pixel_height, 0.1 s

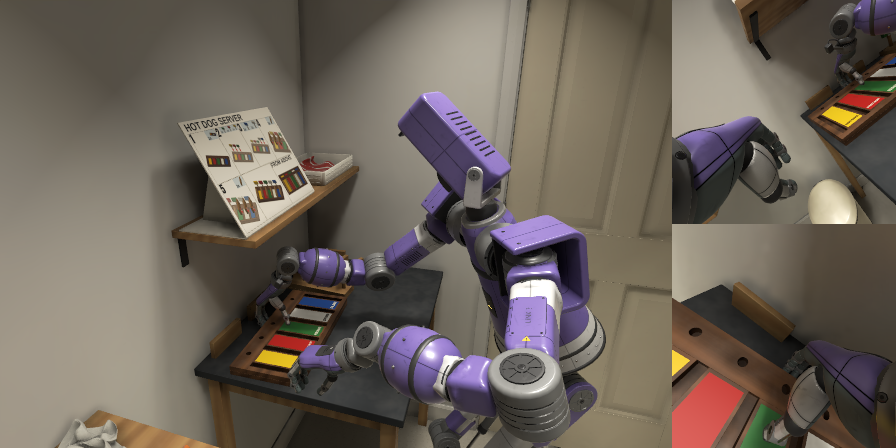R -208 756 1172, 25 96 -9, -91 26 31, 75, tips 15 3 124, 21 92 125, 4 92 126, -13 92 121. L -64 650 759, -23 97 11, 88 26 -39, 25, tips 15 -27 124, 21 -67 125, 4 -67 126, -13 -67 122. Base. Camera 792, -1 34 94, 100 2 0

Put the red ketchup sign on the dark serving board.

R277322036500500499484t500501500i500491500m500489499r500493500 L312384142500500500501t500500500i500501500m500500500
